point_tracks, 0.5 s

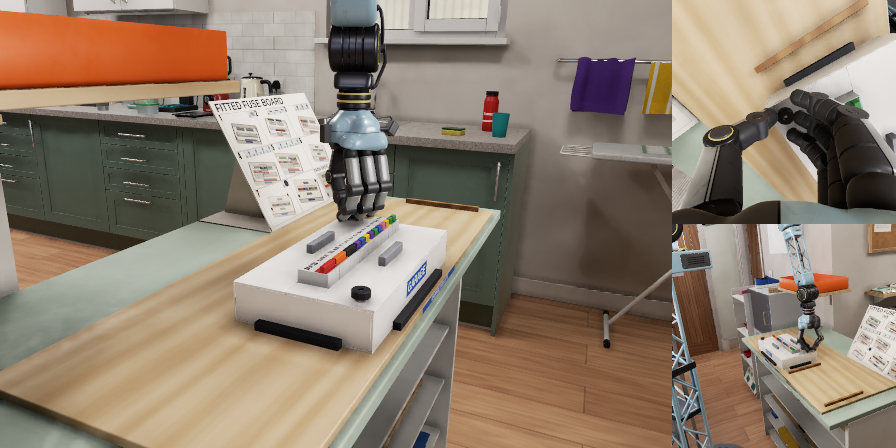R 28 -33 1004, -1 96 28, 54 25 -80, 20, tips 0 -21 176, 30 16 177, 0 23 178, -30 15 177. Camera 352, 2 -96 -29
0: (351.8, 139.6, 0.970)
1: (344.3, 202.6, 1.020)
2: (356.6, 207.4, 0.988)
3: (0.000, -0.021, 0.176)
4: (0.030, 0.016, 0.177)
5: (0.000, 0.023, 0.178)
6: (-0.030, 0.015, 0.177)

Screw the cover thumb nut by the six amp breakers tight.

0: (352.5, 135.4, 0.966)
1: (338.3, 200.2, 1.006)
2: (363.5, 202.3, 0.993)
3: (0.000, -0.025, 0.176)
4: (0.030, 0.022, 0.178)
5: (0.000, 0.025, 0.178)
6: (-0.030, 0.022, 0.178)
